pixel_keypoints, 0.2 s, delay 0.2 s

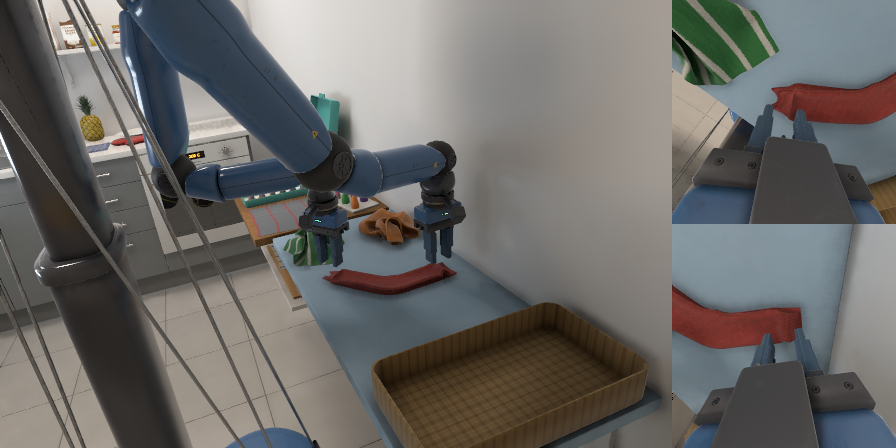R 233 68 1000, 11 91 40, 90 -26 36, 31. L -13 81 1036, 11 91 40, 82 15 -56, 31. Base. Camera 540, -11 -91 -40

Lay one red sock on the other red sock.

R612480399592561415623553411 L487480499504554497484547501
